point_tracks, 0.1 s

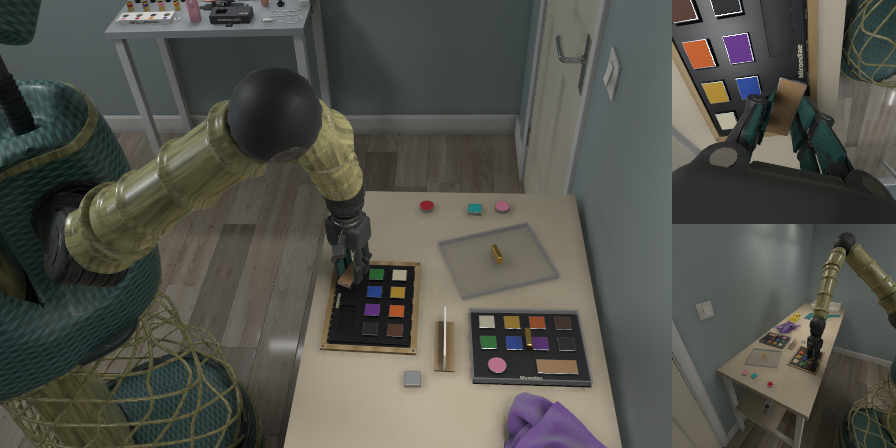R 36 94 1443, 9 71 70, -85 -31 43, 31. Base. Camera 1136, -9 -71 -69
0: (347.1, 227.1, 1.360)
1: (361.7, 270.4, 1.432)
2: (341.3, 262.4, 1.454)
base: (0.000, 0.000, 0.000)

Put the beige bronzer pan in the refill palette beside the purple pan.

0: (344.0, 243.2, 1.332)
1: (358.7, 285.3, 1.407)
2: (338.4, 280.0, 1.423)
